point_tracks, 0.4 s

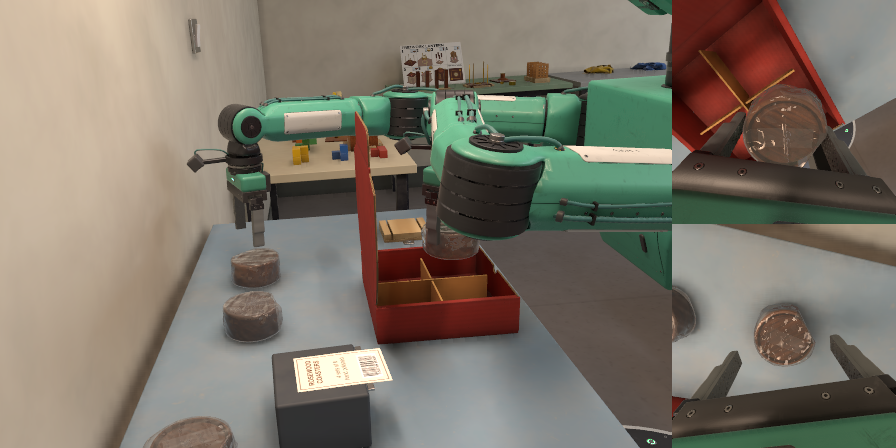R -170 14 1190, 2 95 31, -42 -27 87, 110. L 201 9 1081, 3 94 35, 65 -28 70, 91. Base. Camera 492, -6 -94 -32
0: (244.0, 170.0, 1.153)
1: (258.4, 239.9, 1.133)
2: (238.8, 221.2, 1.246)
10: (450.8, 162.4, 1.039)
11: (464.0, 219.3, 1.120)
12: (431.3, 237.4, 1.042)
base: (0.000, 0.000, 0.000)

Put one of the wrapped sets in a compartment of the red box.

0: (243.8, 170.1, 1.153)
1: (258.2, 240.0, 1.133)
2: (238.7, 221.3, 1.246)
10: (457.3, 165.5, 1.047)
11: (468.1, 222.5, 1.126)
12: (438.9, 239.2, 1.052)
